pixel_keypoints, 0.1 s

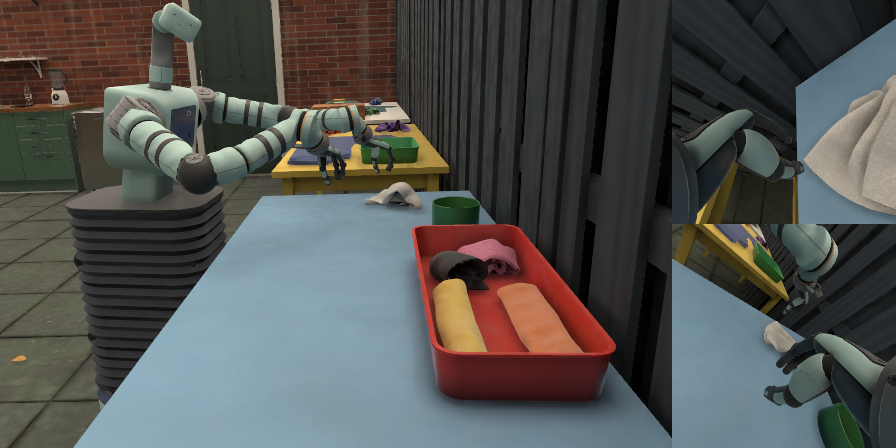R -8 -124 1472, 15 90 41, 60 -41 68, 29, tips 13 19 104, 18 60 106, 3 60 106. L 152 -177 1733, 12 94 32, -90 24 -37, 27, tips 13 -20 105, 18 -59 105, 3 -60 105. Base. Camera 425, -4 -96 -29

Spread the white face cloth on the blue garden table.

R489368500490437498502425502t500500500m500499500 L543363501539420500554415502t500501499i500499500
